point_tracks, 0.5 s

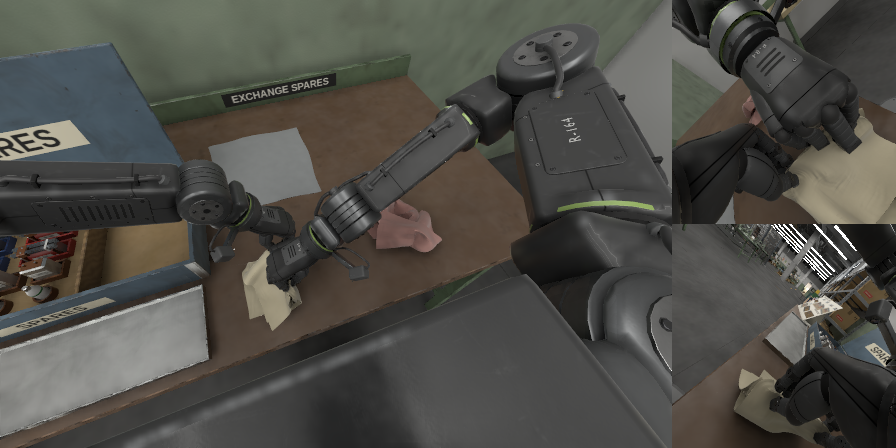R -91 113 478, -16 57 81, -93 20 -32, 0, tips 13 30 104, 20 42 105, 5 43 105, -8 36 47, -18 35 43. L -116 48 517, -15 57 80, -93 20 -32, 0, tips 14 -30 104, 21 -43 106, 5 -41 104, -8 -36 47, -18 -35 43. Base. Head -20 58. Camera 540, 0 -53 -85
0: (287.0, 252.7, 0.381)
1: (291.8, 281.2, 0.481)
2: (281.3, 284.1, 0.475)
3: (0.013, 0.030, 0.104)
4: (0.020, 0.042, 0.105)
5: (0.005, 0.043, 0.105)
6: (-0.008, 0.036, 0.047)
7: (-0.018, 0.035, 0.043)
10: (276.1, 210.6, 0.421)
11: (273.1, 247.7, 0.514)
12: (282.9, 245.4, 0.520)
13: (0.014, -0.030, 0.104)
14: (0.021, -0.043, 0.106)
15: (0.005, -0.041, 0.104)
16: (-0.008, -0.036, 0.047)
17: (-0.018, -0.035, 0.043)
base: (0.000, 0.000, 0.000)
head: (-0.346, 1.013)

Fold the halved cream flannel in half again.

0: (314.4, 253.3, 0.417)
1: (310.3, 280.7, 0.515)
2: (300.8, 283.2, 0.507)
3: (0.018, 0.064, 0.085)
4: (0.015, 0.025, 0.096)
5: (0.004, 0.026, 0.094)
6: (-0.009, 0.036, 0.046)
10: (301.9, 214.5, 0.456)
11: (291.5, 249.2, 0.547)
12: (300.7, 247.3, 0.554)
13: (0.017, -0.065, 0.084)
14: (0.014, -0.023, 0.096)
15: (0.003, -0.025, 0.094)
16: (-0.009, -0.036, 0.047)
17: (-0.018, -0.034, 0.043)
